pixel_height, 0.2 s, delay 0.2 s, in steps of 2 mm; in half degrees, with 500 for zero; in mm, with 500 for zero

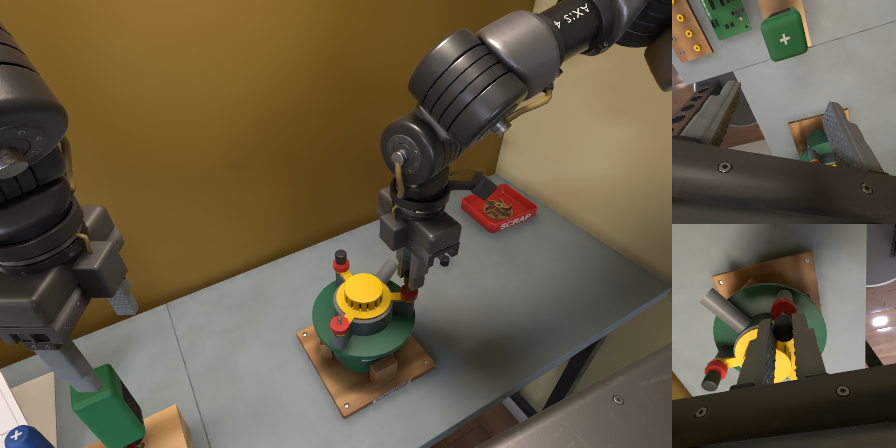R 85 443 410, 0 100 0, 47 0 -88, 16. L -233 339 241, 0 100 0, 3 0 100, 74. Camera 1432, -3 65 76, 100 4 0

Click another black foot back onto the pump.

R409278490500500500484 L105338547500500500500
